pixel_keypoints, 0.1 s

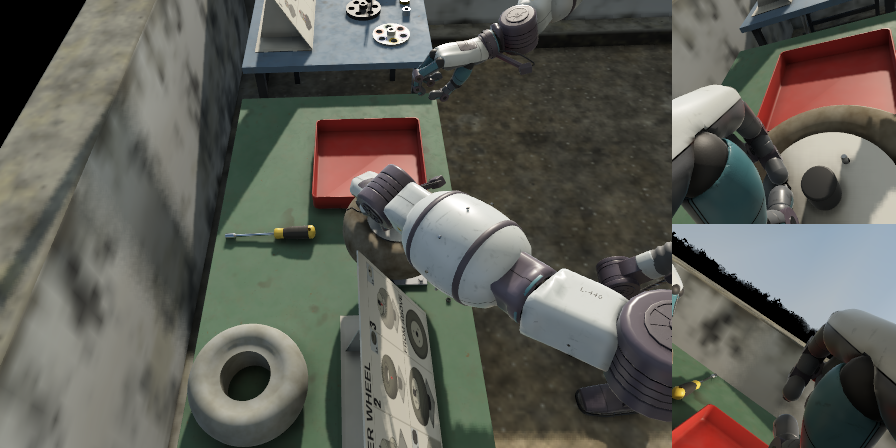R 210 -304 1203, -51 62 59, -83 -17 -53, 5, tips 24 40 133, 27 77 135, 9 54 93. L 92 -14 1101, 17 55 82, 48 68 -56, 0, tips 24 -44 133, 27 -69 136, 9 -55 81. Base. Camera 1043, -4 -60 -80

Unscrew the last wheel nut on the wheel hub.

R619246500589310499584307502t500500500i500500500m500500500 L536441498544493501538486499t501490495i502509495m500500498 B500500500
